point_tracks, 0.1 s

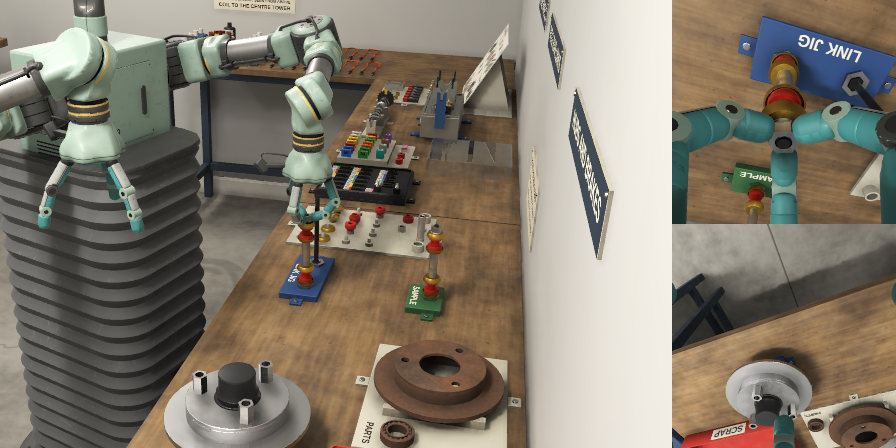R -371 -19 1234, -3 91 40, 88 -17 44, 142, tips 0 -82 147, 71 41 147, -71 41 147. L -57 -7 1554, -3 91 41, -56 -35 75, 15, tips 0 15 132, 14 -8 133, -13 -7 133. Base. Camera 776, 3 -91 -40
0: (90.6, 137.1, 1.186)
1: (44.0, 219.2, 1.199)
2: (149.3, 202.5, 1.270)
3: (0.000, -0.082, 0.147)
4: (0.071, 0.041, 0.147)
5: (-0.071, 0.041, 0.147)
10: (307.0, 161.7, 1.505)
11: (301.2, 216.2, 1.567)
12: (310.6, 222.4, 1.541)
13: (0.000, 0.015, 0.132)
14: (0.014, -0.008, 0.133)
15: (-0.013, -0.007, 0.133)
base: (0.000, 0.000, 0.000)

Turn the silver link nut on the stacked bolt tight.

0: (90.5, 136.9, 1.186)
1: (43.9, 219.0, 1.199)
2: (149.2, 202.4, 1.270)
10: (306.7, 161.2, 1.506)
11: (302.7, 217.2, 1.561)
12: (308.5, 220.6, 1.547)
13: (0.000, 0.015, 0.131)
14: (0.013, -0.008, 0.133)
15: (-0.013, -0.006, 0.133)
